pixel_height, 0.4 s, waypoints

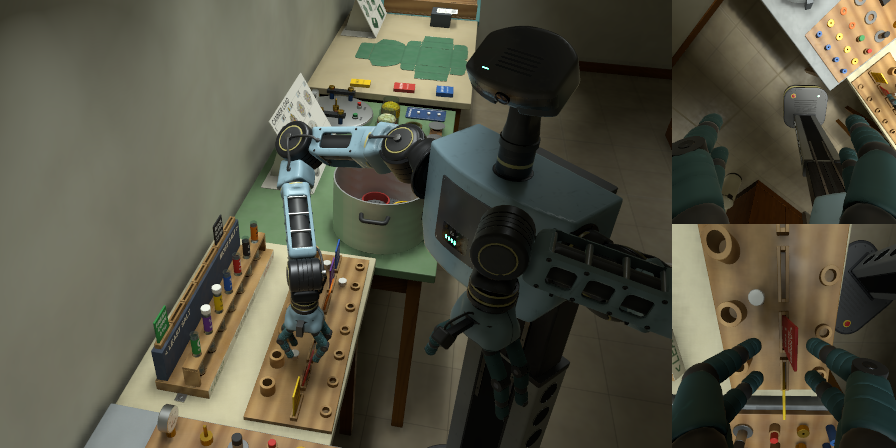R -48 1074 990, 0 100 0, 98 0 -18, 41, tips 19 -29 131, 19 29 131, -19 29 131, -19 -29 131. L 201 664 577, 0 100 0, -59 0 81, 112, tips 19 66 131, 19 -66 131, -19 -66 131, -19 66 131. Base. Camera 1189, 1 59 81, 100 -2 0

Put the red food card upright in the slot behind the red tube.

R304360075500500500501i500501500m500500500r500500500 L474370526500500500500 B500500500
